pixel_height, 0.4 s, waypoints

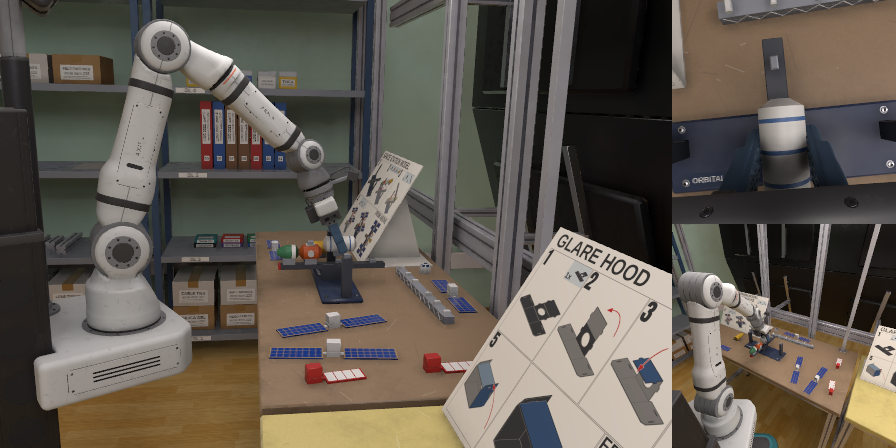R 19 337 1320, 38 92 4, 12 -1 -99, 35. Base. Camera 429, 0 21 98, 100 -2 0

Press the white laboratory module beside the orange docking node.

R339246089500498500467
